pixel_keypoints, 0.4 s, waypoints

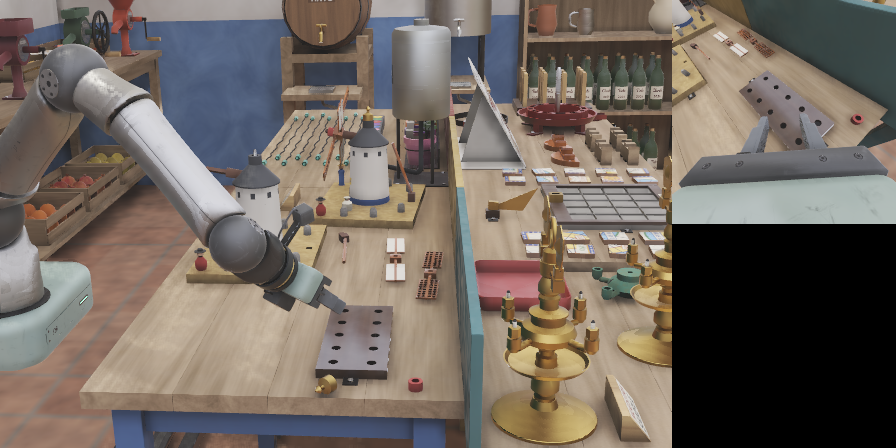R -18 117 1375, 52 40 76, 72 27 -64, 44. Base. Camera 647, -3 -95 -31

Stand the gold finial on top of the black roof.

R428694438463707445496726444 B500500500
